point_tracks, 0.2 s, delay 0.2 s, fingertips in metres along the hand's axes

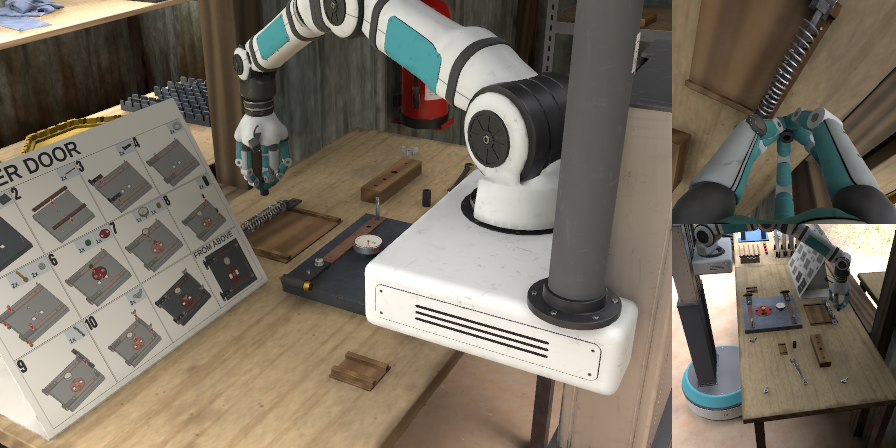R -147 -88 1600, 3 89 45, -56 -36 75, 15, tips 0 -8 146, 14 -4 144, 11 15 146, -12 16 146, -13 -4 144. Base. Camera 704, -3 -90 -44
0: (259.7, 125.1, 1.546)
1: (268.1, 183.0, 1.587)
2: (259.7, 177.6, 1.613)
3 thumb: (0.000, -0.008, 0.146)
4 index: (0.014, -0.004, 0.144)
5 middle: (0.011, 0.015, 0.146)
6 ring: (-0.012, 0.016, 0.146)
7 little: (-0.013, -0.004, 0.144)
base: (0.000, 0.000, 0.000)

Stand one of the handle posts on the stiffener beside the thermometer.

0: (260.1, 125.1, 1.547)
1: (266.6, 181.8, 1.593)
2: (261.7, 178.7, 1.609)
3 thumb: (0.000, -0.004, 0.144)
4 index: (0.013, -0.005, 0.144)
5 middle: (0.007, 0.012, 0.144)
6 ring: (-0.009, 0.013, 0.144)
7 little: (-0.012, -0.004, 0.144)
base: (-0.002, 0.011, 0.000)
